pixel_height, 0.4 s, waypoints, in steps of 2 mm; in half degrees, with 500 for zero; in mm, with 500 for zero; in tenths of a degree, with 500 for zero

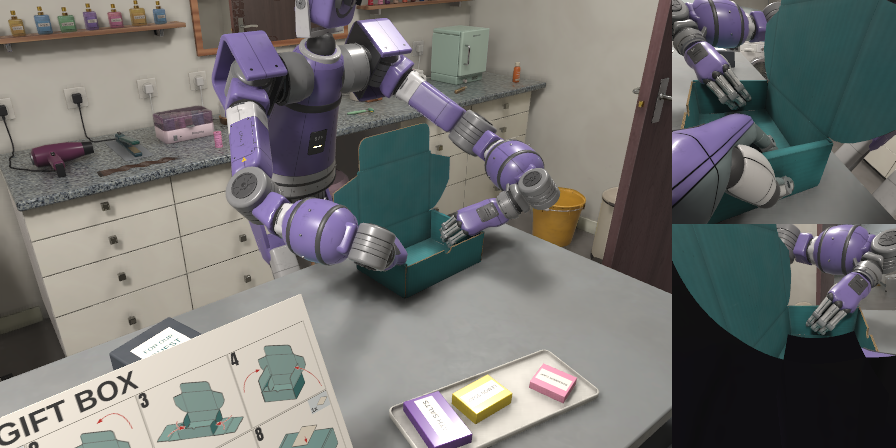R 57 588 999, -35 78 52, 79 -4 61, 7, tips 15 49 123, 21 70 125, 4 73 125, -12 70 122. L 261 589 1149, -34 75 56, 87 4 49, 3, tips 16 -49 122, 19 -68 125, 4 -67 124, -13 -65 121. Base. Camera 1467, -1 44 90, 100 3 0

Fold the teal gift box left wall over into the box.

R368261443506504507503t500498500i500502501m500502500r500503499 L451228442504499501504t500501500i500499500m500497500r500497500 B500500500
